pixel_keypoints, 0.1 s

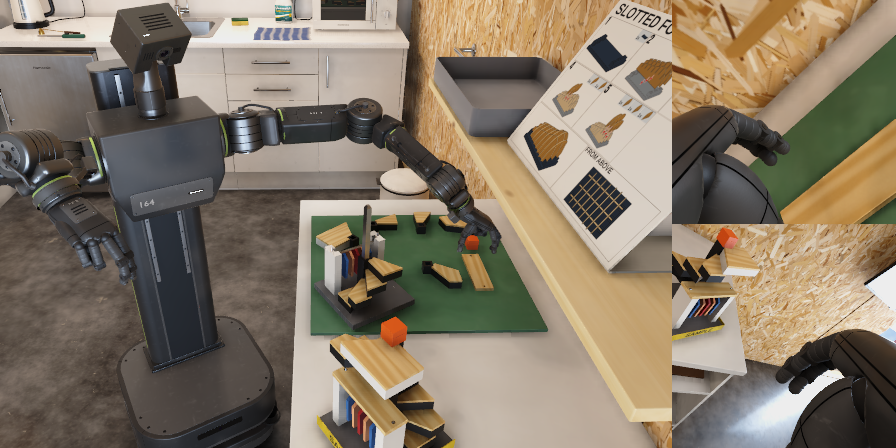R -334 68 791, 10 89 45, 82 18 -54, 60, tips 12 3 105, 20 75 105, 6 76 105, -9 34 55, -18 33 50. L 352 60 1328, -1 85 53, -100 1 -4, 71, tips 13 2 105, 20 -82 106, 5 -81 105, -8 -34 55, -17 -33 50. Base. Camera 1561, 1 -85 -53

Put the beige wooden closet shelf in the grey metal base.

R252457500263558498292576502t500501500i500500500m500500500r500500500l500500500 L644490514621551513652550513t500494500i500507499m500505500r500500500l500500500 B500500500
